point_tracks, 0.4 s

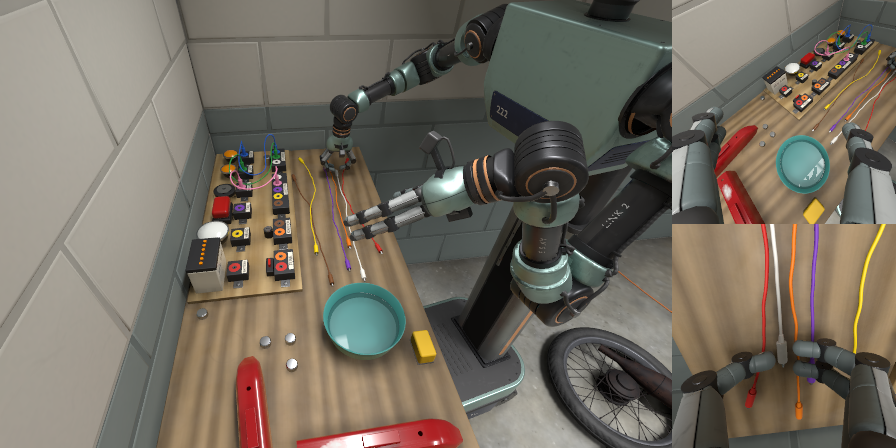R 2 -197 1230, -10 71 70, -99 3 -16, 16, tips 0 -17 129, 12 17 131, -12 16 130. L 72 -22 538, -72 20 66, 57 -36 74, 126, tips 0 75 145, 12 -74 147, -12 -74 147. Base. Camera 710, 2 -74 -67
0: (339.1, 140.1, 1.146)
1: (340.6, 169.0, 1.233)
2: (330.7, 169.0, 1.227)
3: (0.000, -0.017, 0.129)
4: (0.012, 0.017, 0.131)
5: (-0.012, 0.016, 0.130)
10: (451.8, 188.8, 0.459)
11: (399.6, 195.3, 0.592)
12: (356.2, 226.2, 0.484)
13: (0.000, 0.075, 0.145)
14: (0.012, -0.074, 0.147)
15: (-0.012, -0.074, 0.147)
base: (0.000, 0.000, 0.000)

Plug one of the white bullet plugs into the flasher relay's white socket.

0: (339.2, 146.6, 1.161)
1: (340.4, 174.6, 1.248)
2: (330.7, 174.7, 1.242)
4: (0.012, 0.016, 0.130)
5: (-0.012, 0.017, 0.130)
10: (451.9, 188.9, 0.459)
11: (399.7, 195.3, 0.592)
12: (356.3, 226.3, 0.484)
